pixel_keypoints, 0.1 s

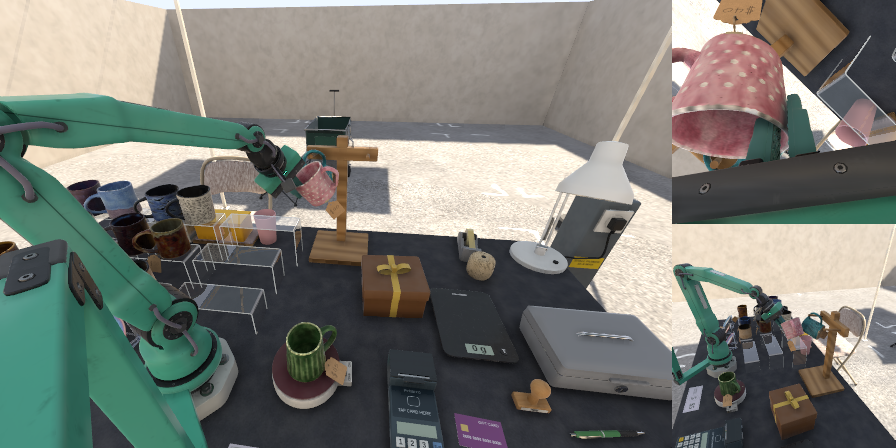R -97 -86 722, 34 37 86, -63 77 -8, 8. Camera 609, 0 -85 -52

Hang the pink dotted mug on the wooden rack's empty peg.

R464416504492442498489453497
